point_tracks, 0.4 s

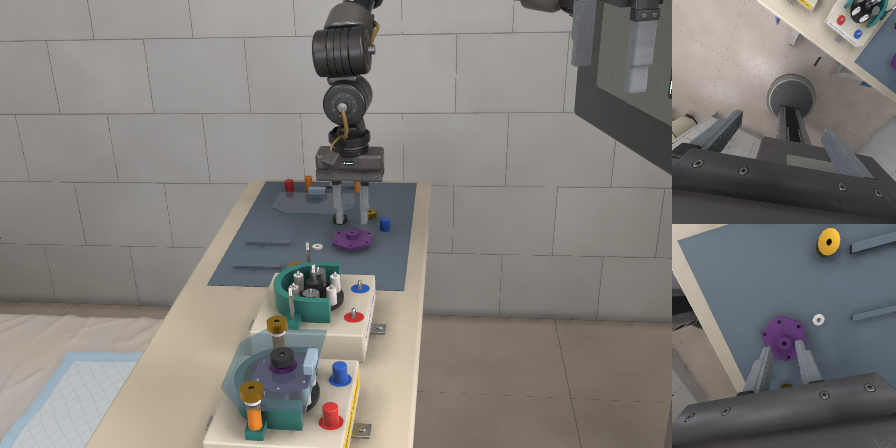R 28 -14 1387, 4 91 42, -99 -2 14, 32. L 292 -169 862, 4 91 42, -18 -41 90, 110. Base. Camera 623, -4 -91 -42
0: (348.8, 149.6, 1.336)
1: (365.8, 215.2, 1.383)
2: (336.3, 214.5, 1.390)
10: (617.6, -50.8, 0.812)
11: (579.0, 53.1, 0.920)
12: (637.1, 80.9, 0.804)
base: (0.000, 0.000, 0.000)

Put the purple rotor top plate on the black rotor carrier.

0: (348.7, 162.4, 1.346)
1: (365.6, 227.1, 1.393)
2: (336.3, 226.4, 1.400)
10: (617.6, -50.8, 0.811)
11: (579.0, 53.1, 0.920)
12: (637.0, 80.9, 0.803)
